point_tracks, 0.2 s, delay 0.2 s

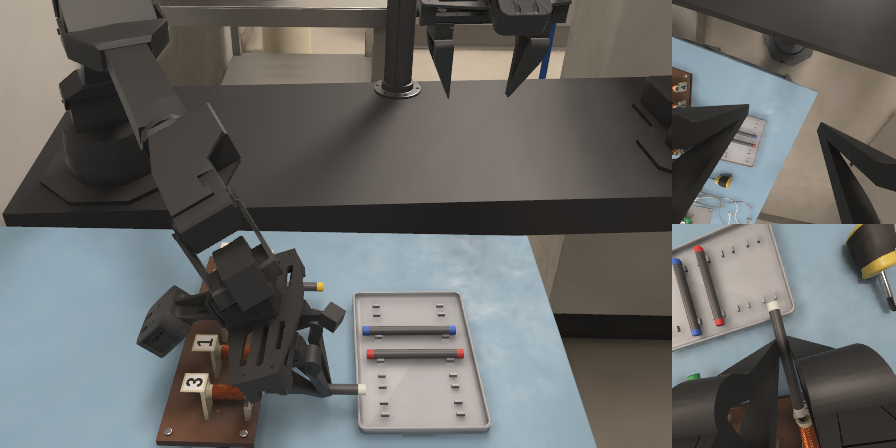R -16 147 619, 39 75 53, -4 59 -80, 9. L 159 -151 746, 0 80 60, 100 -3 5, 66. Camera 529, 0 -81 -59
0: (257.7, 293.0, 0.555)
1: (318.3, 371.4, 0.630)
2: (316.3, 396.2, 0.607)
10: (494.2, -24.3, 0.674)
11: (516.7, 85.6, 0.748)
12: (440.0, 87.3, 0.744)

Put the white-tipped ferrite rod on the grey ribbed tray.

0: (318.8, 257.7, 0.558)
1: (371.7, 346.8, 0.627)
2: (372.2, 366.8, 0.606)
10: (494.3, -24.4, 0.674)
11: (516.8, 85.5, 0.748)
12: (440.0, 87.3, 0.744)
